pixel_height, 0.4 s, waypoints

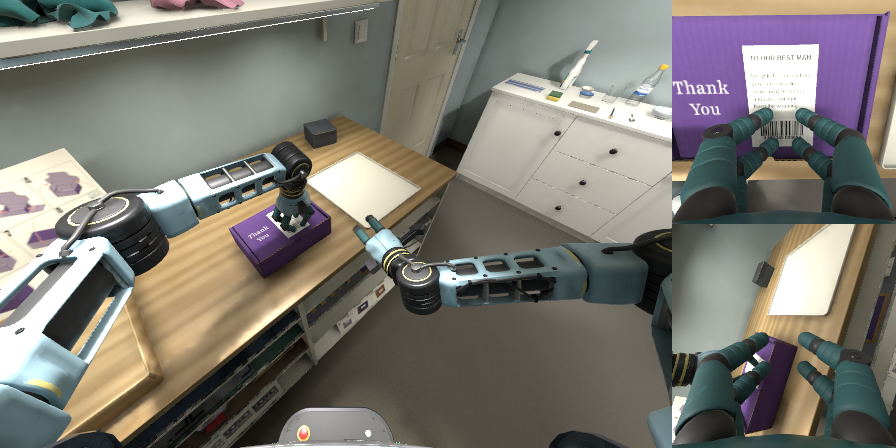R 80 457 378, -26 41 88, 59 78 -19, 29, tips 18 -23 131, 19 23 131, -19 23 131, -19 -23 131. L -119 514 459, -12 98 13, 76 0 65, 22, tips 19 19 131, 19 -19 131, -19 -13 130, -19 17 130. Base. Head 0 49. Camera 609, 0 75 66, 100 0 0

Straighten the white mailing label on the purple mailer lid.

R368230152500500500501i500500500m500500500r500500500 L303232087500500500501t500500500i500499500m500498501r500504501 B500500500 E500499
